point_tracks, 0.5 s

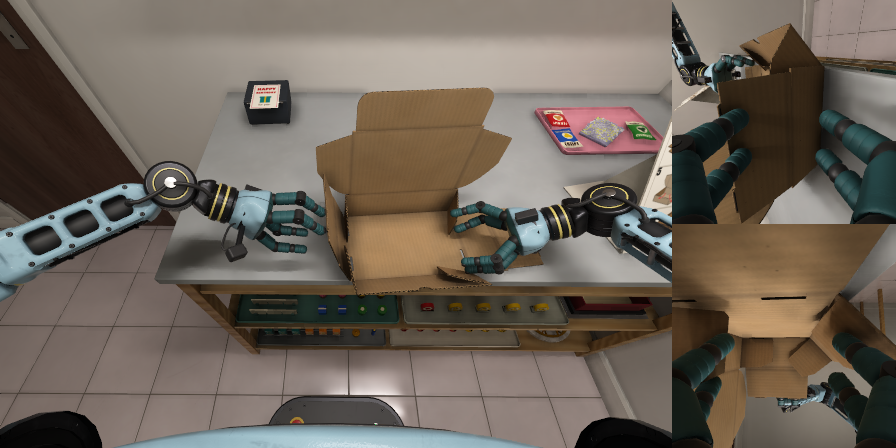R 250 38 571, -87 27 41, -1 82 -57, 76, tips 19 -46 131, 19 46 131, -19 46 131, -19 -62 128. L -48 12 519, 87 29 40, -50 50 71, 54, tips 18 35 131, 19 -35 131, -19 -35 131, -19 36 131. Base. Head 1 55. Camera 1341, 0 -58 -82
0: (534.6, 226.1, 0.521)
1: (458.0, 222.5, 0.598)
2: (469.7, 265.1, 0.544)
3: (0.019, -0.046, 0.131)
4: (0.019, 0.046, 0.131)
5: (-0.019, 0.046, 0.131)
6: (-0.019, -0.062, 0.128)
10: (240.3, 208.3, 0.471)
11: (299.5, 239.4, 0.545)
12: (317.5, 219.0, 0.493)
13: (0.018, 0.035, 0.131)
14: (0.019, -0.035, 0.131)
15: (-0.019, -0.035, 0.131)
16: (-0.019, 0.036, 0.131)
base: (0.000, 0.000, 0.000)
head: (0.010, 0.954)

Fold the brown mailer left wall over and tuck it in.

0: (533.5, 229.2, 0.525)
1: (457.4, 225.1, 0.603)
2: (469.3, 268.4, 0.546)
3: (0.019, -0.045, 0.131)
4: (0.019, 0.049, 0.131)
6: (-0.019, -0.044, 0.131)
10: (239.9, 209.1, 0.471)
11: (299.2, 240.0, 0.545)
12: (317.3, 219.7, 0.492)
15: (-0.019, -0.036, 0.131)
